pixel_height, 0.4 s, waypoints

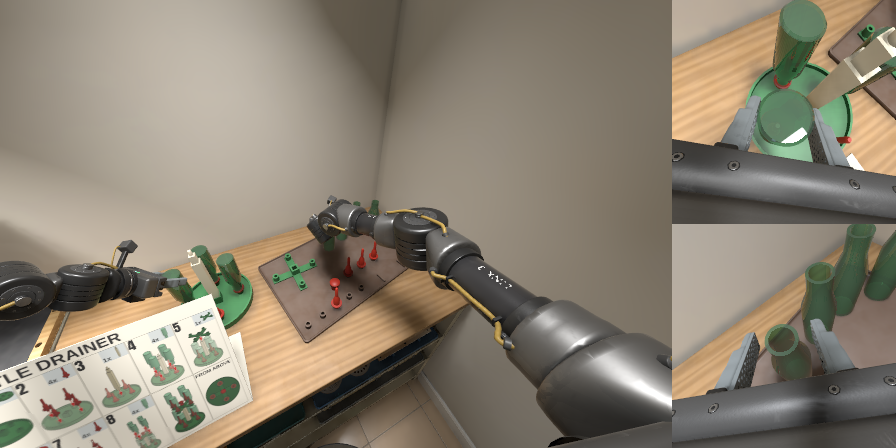R -28 565 679, 5 57 82, 100 0 -6, 56. L -460 541 397, 21 74 64, 95 0 -32, 49. Base. Head -9 40. Camera 711, 0 65 76, 100 0 0

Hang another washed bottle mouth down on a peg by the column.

R328221147 L173279168500500500490 B500500500
